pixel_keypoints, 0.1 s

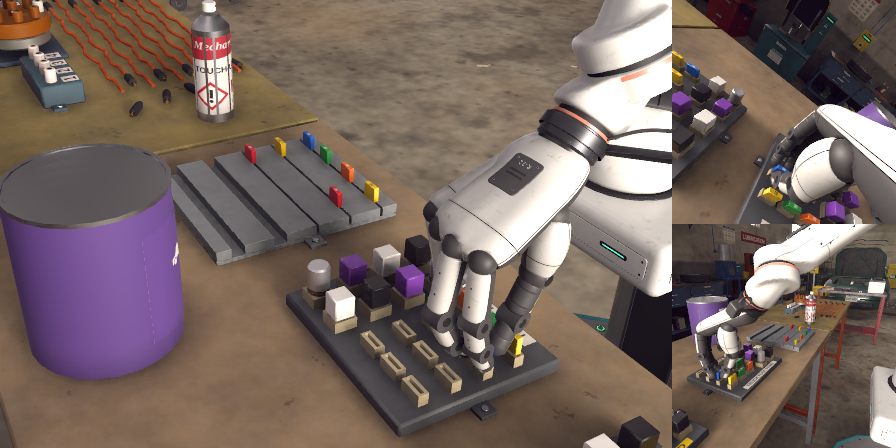R 143 111 776, -7 87 48, -85 21 -49, 7, tips 21 53 176, 34 81 178, 9 81 177, -14 61 79, -31 60 72. Base. Camera 532, 2 -85 -52

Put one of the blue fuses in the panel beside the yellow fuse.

R672496493662656496637670493t500498500i500502500m500502500r499500500l501500500
